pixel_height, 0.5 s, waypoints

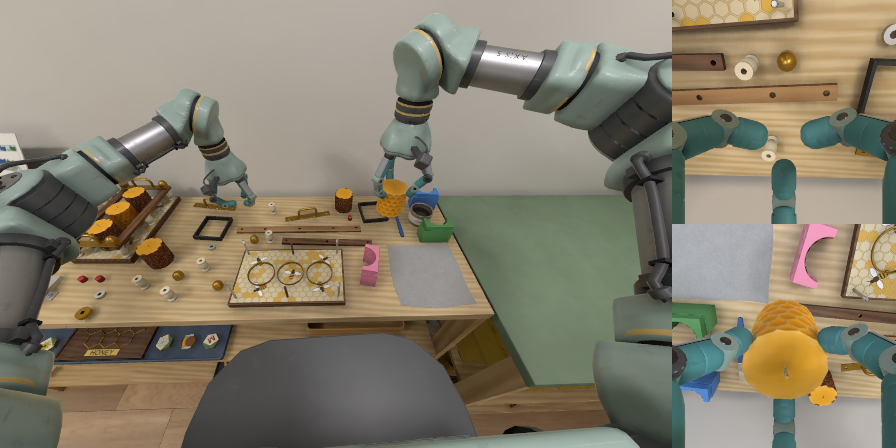R 136 296 410, 1 100 0, -90 1 43, 56, tips 0 -34 146, 30 18 146, -34 20 146. L -254 405 480, 9 100 4, -88 10 -46, 26, tips 0 21 133, 18 -11 132, -18 -11 133. Base. Head -4 45. Camera 548, 1 71 70, 100 -2 0

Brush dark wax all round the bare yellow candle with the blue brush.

R402187251500500501485t500516495i480490493m522488492 L247200149500500502499t500500500i501500500m500500500 B495422394
